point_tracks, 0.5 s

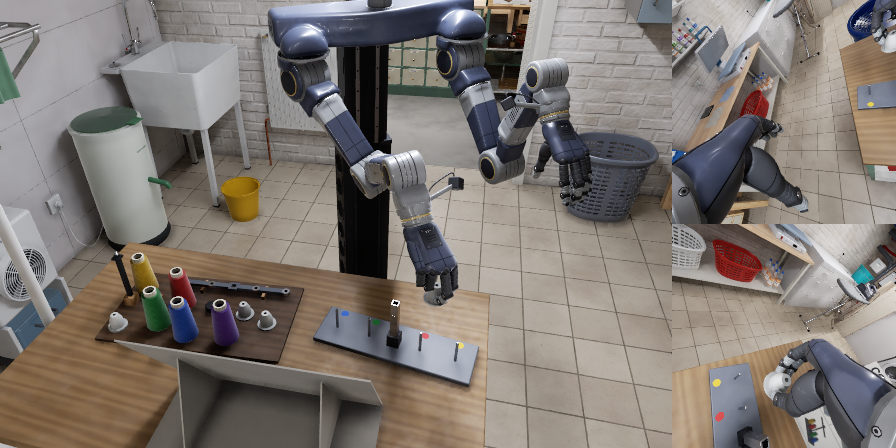R 191 127 992, 3 82 57, 40 51 -76, 23, tips 15 27 124, 24 65 126, 6 65 125, -10 43 56, -22 42 51. L 469 -82 1128, 3 82 57, -26 -54 80, 96, tips 15 12 123, 21 -106 124, 4 -106 125, -13 -107 122, -28 -104 102. Base. Camera 1756, -4 -82 -57
0: (440.1, 238.9, 0.924)
1: (428.8, 282.6, 1.009)
2: (441.1, 296.3, 0.976)
3: (0.015, 0.027, 0.124)
4: (0.024, 0.065, 0.126)
5: (0.006, 0.065, 0.125)
6: (-0.010, 0.043, 0.056)
7: (-0.022, 0.042, 0.051)
10: (562.9, 134.8, 1.059)
11: (535.8, 172.9, 1.174)
12: (567.4, 199.0, 1.082)
13: (0.015, 0.012, 0.123)
14: (0.021, -0.106, 0.124)
15: (0.004, -0.106, 0.125)
16: (-0.013, -0.107, 0.122)
17: (-0.028, -0.104, 0.102)
base: (0.000, 0.000, 0.000)

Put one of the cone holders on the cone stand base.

0: (466.8, 274.5, 0.963)
1: (456.3, 316.3, 1.041)
2: (465.1, 325.3, 1.020)
3: (0.017, 0.038, 0.122)
4: (0.023, 0.058, 0.124)
5: (0.006, 0.061, 0.123)
6: (-0.010, 0.044, 0.056)
7: (-0.021, 0.042, 0.051)
10: (563.1, 134.8, 1.059)
11: (535.9, 173.0, 1.174)
12: (567.6, 199.0, 1.082)
